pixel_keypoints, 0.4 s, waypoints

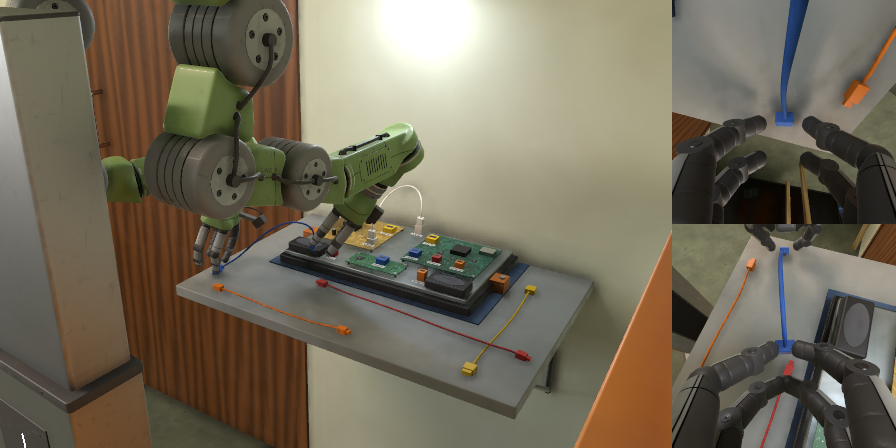R -25 40 1275, -55 71 44, 24 -37 90, 9, tips 19 -11 144, 18 14 145, -18 4 146, -18 -5 145. L -260 73 1357, -27 86 43, -26 37 -89, 31, tips 19 24 147, 18 -24 147, -18 -24 146, -18 24 146. Base. Camera 618, 0 -93 -38

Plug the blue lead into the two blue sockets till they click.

R521464500486532503488525497t500539471i500447452m500449444r500549448 L388483503372565501383548505i500499500m500500500r500500500 B500500500
